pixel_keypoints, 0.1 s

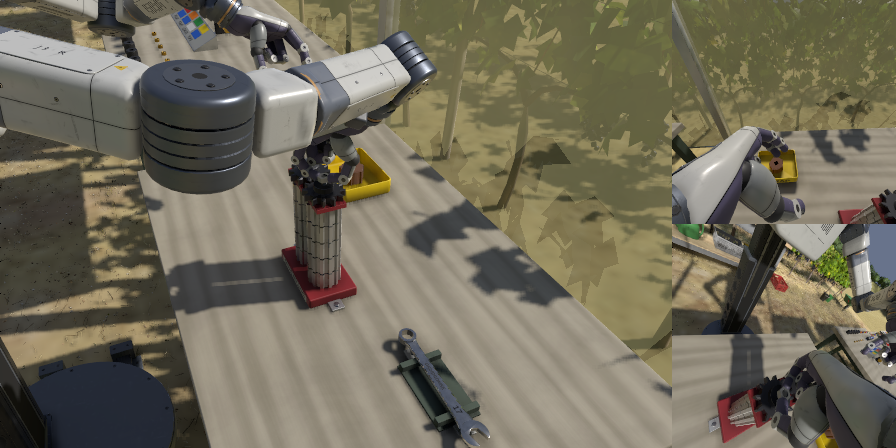R -18 -66 837, -1 80 61, -90 -27 34, 4, tips 18 33 106, 19 60 108, 6 45 63, -10 42 56, -22 42 51. L -92 -279 997, 35 93 15, -78 37 -50, 69, tips 15 -5 124, 24 -89 126, 6 -89 125, -10 -40 66, -21 -39 59. Base. Camera 677, 1 -79 -61

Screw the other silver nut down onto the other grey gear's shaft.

R488330499492441496485432502t501506497i501491496m500500500r500501500l500500500 L426181500431283501468267498t500500500i500500500m500499500r500500500l500500499 B500500500
